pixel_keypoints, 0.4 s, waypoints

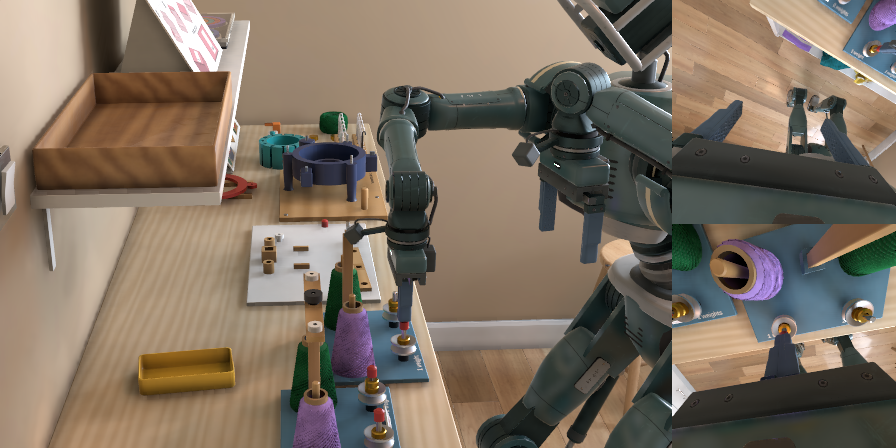R 111 144 1648, -1 93 36, -8 -36 93, 0. L 317 19 1399, 0 93 36, -27 -35 90, 110. Base. Camera 830, 0 -93 -36

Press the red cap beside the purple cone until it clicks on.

R569517499568624498566614500 L735395499706495500751546500 B500500500
